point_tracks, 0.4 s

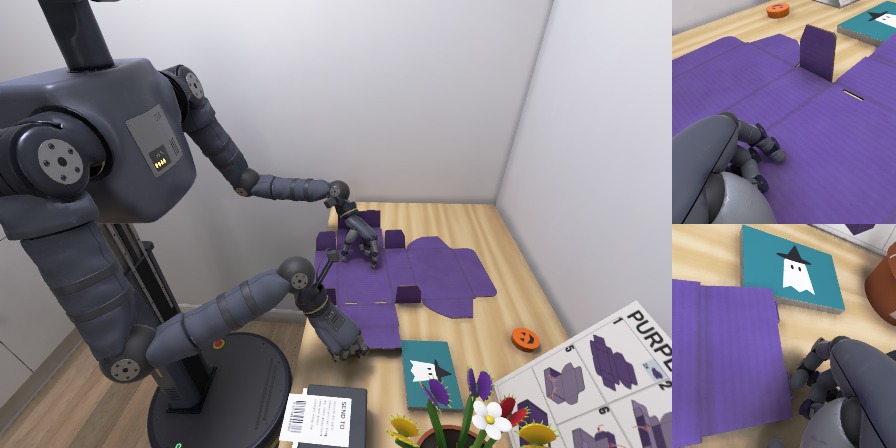R 12 273 717, -3 72 69, 82 41 -39, 29, tips 16 17 107, 16 78 108, 6 44 74, -10 40 66, -21 39 60. L 72 113 958, -13 98 15, -92 -17 35, 50, tips 19 -1 124, 16 -88 126, 7 -44 74, -10 -40 65, -21 -39 58. Base. Camera 660, -4 -82 -57
0: (343.0, 316.6, 0.635)
1: (331.5, 338.5, 0.727)
2: (349.4, 350.5, 0.708)
3: (0.016, 0.017, 0.107)
4: (0.016, 0.078, 0.108)
5: (0.006, 0.044, 0.074)
6: (-0.010, 0.040, 0.066)
7: (-0.021, 0.039, 0.060)
10: (364.6, 221.2, 0.940)
11: (348.1, 258.0, 0.971)
12: (370.2, 262.9, 0.946)
13: (0.019, -0.001, 0.124)
14: (0.016, -0.088, 0.126)
15: (0.007, -0.044, 0.074)
16: (-0.010, -0.040, 0.065)
17: (-0.021, -0.039, 0.058)
base: (0.000, 0.000, 0.000)

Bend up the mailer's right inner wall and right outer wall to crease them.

0: (342.7, 293.0, 0.639)
1: (331.1, 316.1, 0.733)
2: (349.1, 326.4, 0.718)
4: (0.016, 0.076, 0.108)
6: (-0.010, 0.040, 0.065)
10: (363.1, 226.1, 0.947)
11: (347.1, 262.4, 0.977)
12: (368.4, 267.3, 0.954)
13: (0.015, -0.004, 0.124)
14: (0.015, -0.090, 0.125)
15: (0.007, -0.044, 0.073)
